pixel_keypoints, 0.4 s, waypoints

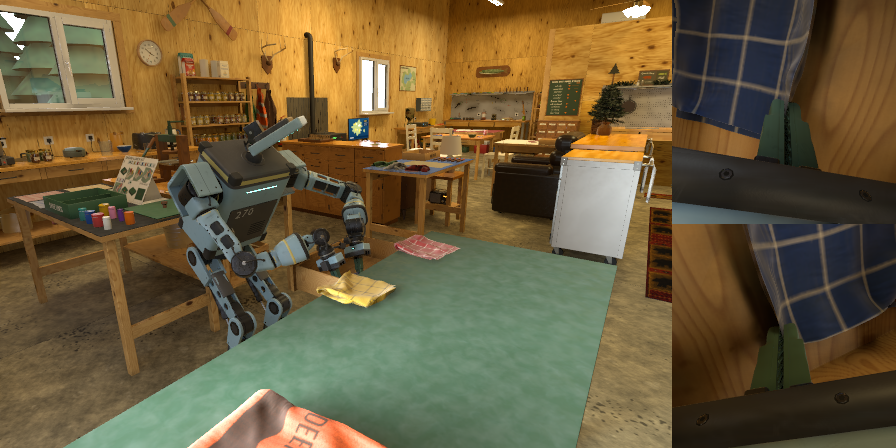R 16 241 1590, 39 92 8, 71 -24 -66, 2. L 102 210 1695, 10 97 -24, -71 24 66, 2. Base. Camera 1374, -2 -96 -29

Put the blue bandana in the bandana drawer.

R496549491507590489509589494 L523533492527574489529573494 B500500500
